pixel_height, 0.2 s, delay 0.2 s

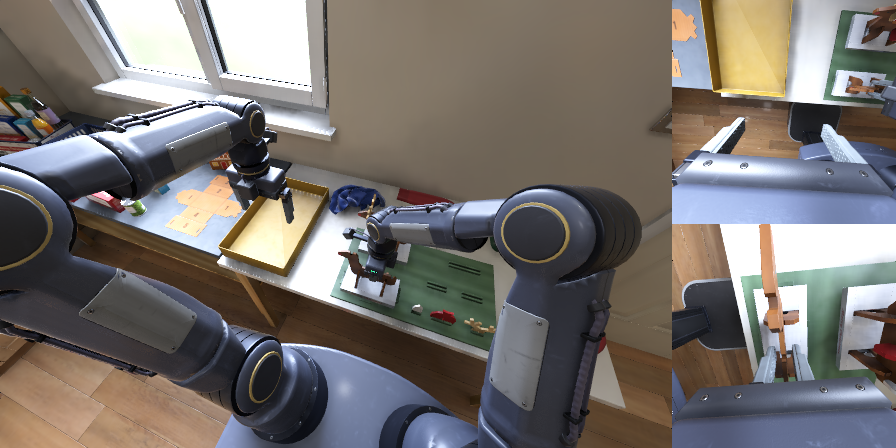R 112 645 346, 0 100 0, 34 0 94, 22. L -163 432 397, 0 100 0, 94 0 -35, 110. Base. Camera 747, 0 77 64, 100 0 0

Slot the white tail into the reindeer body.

R379267144500500500508 L266210315500500500500 B500500500
